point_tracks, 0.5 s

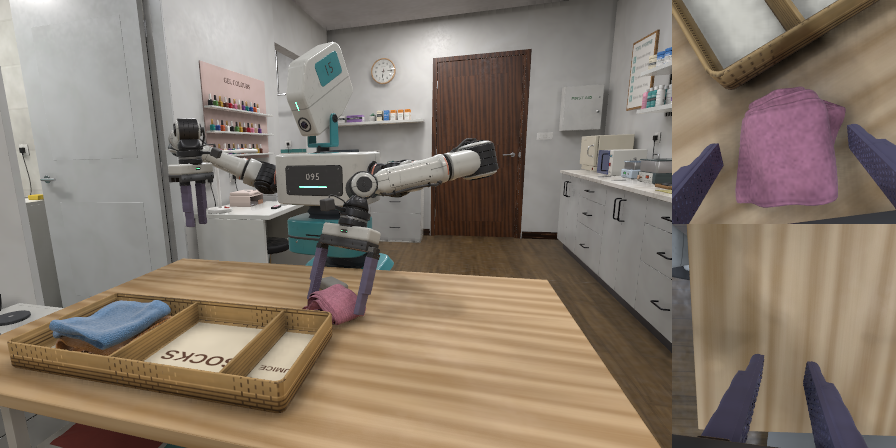R -404 -8 1132, 3 98 19, -39 19 -90, 39. L -2 167 840, -22 97 -11, -76 -10 64, 122. Base. Camera 1137, -3 -98 -19
0: (191.6, 178.8, 1.109)
1: (202.8, 218.5, 1.159)
2: (188.2, 222.2, 1.105)
10: (346.4, 246.3, 0.853)
11: (310.5, 293.5, 0.885)
12: (360.5, 308.6, 0.794)
base: (0.000, 0.000, 0.000)

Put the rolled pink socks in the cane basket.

0: (191.5, 178.9, 1.109)
1: (202.8, 218.5, 1.159)
2: (188.2, 222.2, 1.105)
10: (346.5, 252.4, 0.854)
11: (318.4, 301.7, 0.872)
12: (351.1, 312.2, 0.811)
